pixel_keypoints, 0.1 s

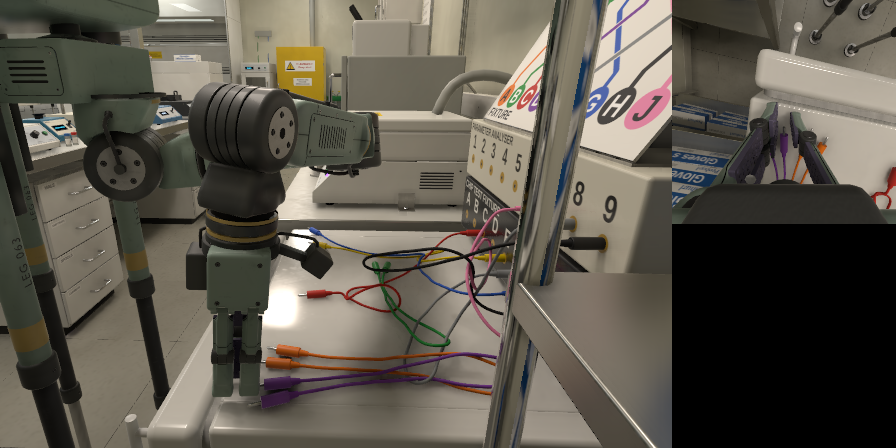R -101 151 417, -11 94 32, -16 -33 93, 16. Base. Camera 309, 0 -94 -33

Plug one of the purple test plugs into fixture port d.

R406568507401743506403708505
